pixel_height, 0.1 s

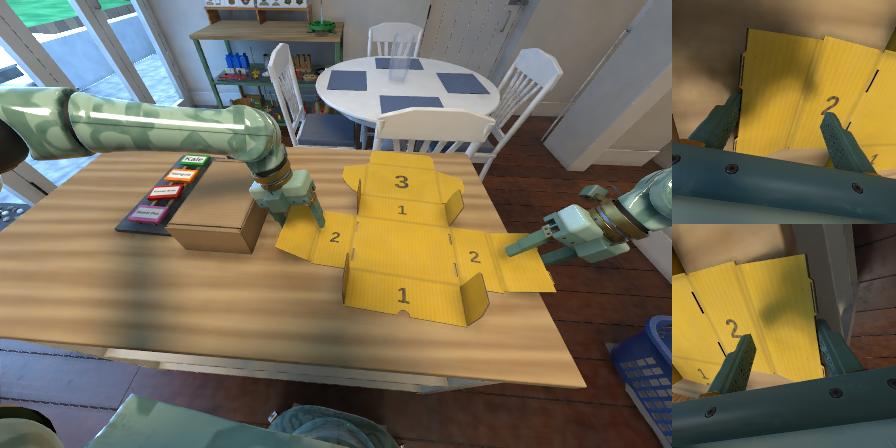R 385 394 237, -42 90 7, 89 43 -16, 62. L -76 383 319, 27 96 -5, 94 -28 -17, 81. Base. Camera 421, 0 77 63, 100 0 0

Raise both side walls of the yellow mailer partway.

R527248053501499508498 L301215059497500483494 B500500500
